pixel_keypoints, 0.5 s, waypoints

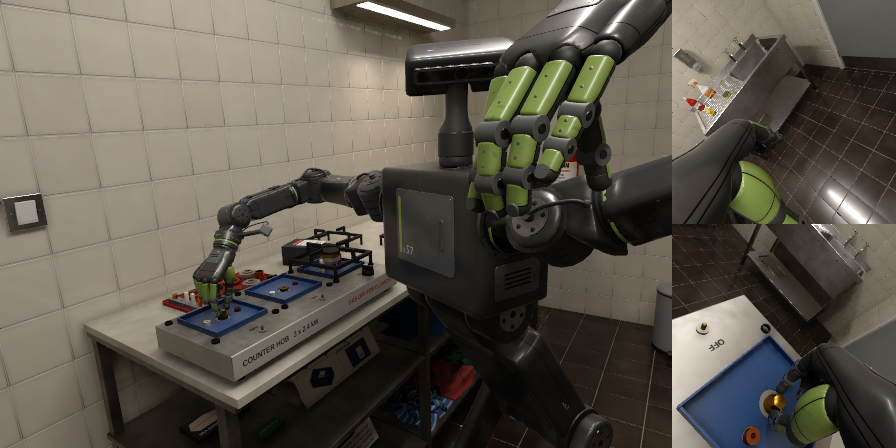R -266 195 1036, 6 98 21, -39 21 -90, 10, tips 14 29 124, 17 64 126, 6 45 72, -10 41 63, -21 40 57. L 148 -28 312, 6 97 21, 88 -15 44, 96, tips 15 12 123, 21 -106 124, 4 -106 125, -13 -107 122, -28 -104 102. Base. Camera 1350, -6 -98 -21

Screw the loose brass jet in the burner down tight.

R380550500389620495383626504t495514499i507487498m500500500r500500499l500500499 L714165502 B500500500
